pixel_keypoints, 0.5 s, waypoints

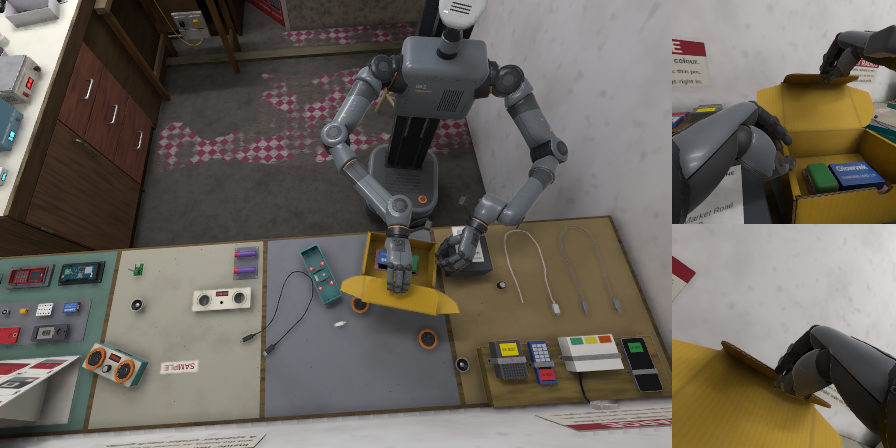R 181 176 876, -1 95 32, -14 31 -94, 0, tips 16 37 124, 24 51 123, 6 52 125, -13 52 120. L 334 109 1017, -67 47 57, 2 -76 65, 16, tips 17 -31 123, 25 -63 125, 6 -64 124, -14 -64 121. Base. Camera 1097, -3 -37 -93

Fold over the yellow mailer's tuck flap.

R568525503565582503565588503t504527488i499489495m500489495r500498499 L636527504601542508603560502t494510501i500500500m500500500r500500500 B500500500
